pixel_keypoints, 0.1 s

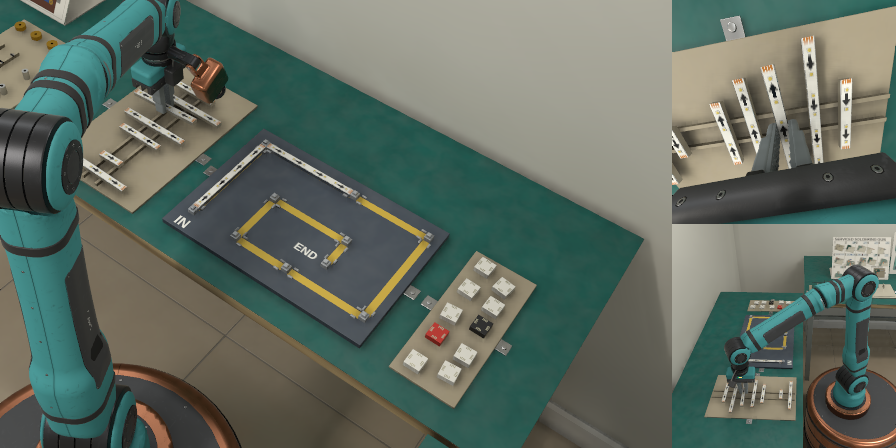R -343 -241 1630, -7 62 78, 53 -64 56, 13. Camera 1179, 7 -63 -78

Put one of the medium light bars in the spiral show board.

R331248492334324494339315490
